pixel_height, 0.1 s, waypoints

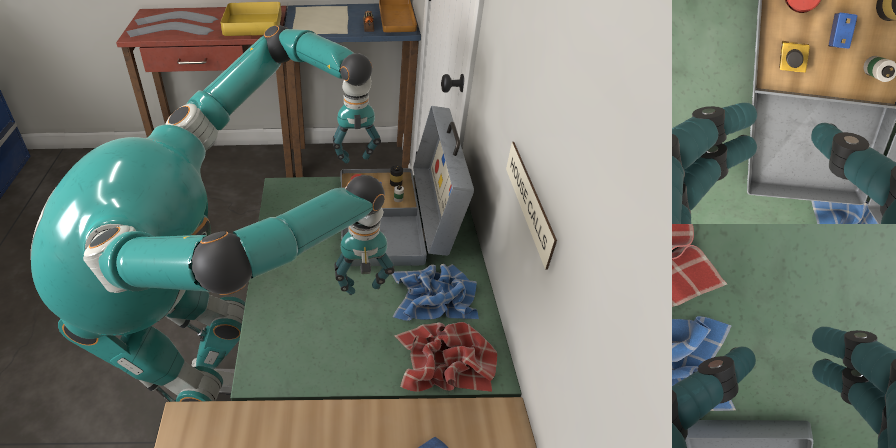R 37 870 808, 0 100 0, -100 0 -6, 36, tips 0 -27 145, 12 26 147, -12 26 147. L 33 820 1210, 0 100 0, 100 0 7, 34, tips 0 26 145, 12 -25 147, -12 -25 147. Base. Camera 1014, -1 66 75, 100 2 0

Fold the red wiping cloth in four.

R362282144500499500501t500500500i500501500m500500500 L355154194500500500501t500500500i500500500m500500500 B503455485
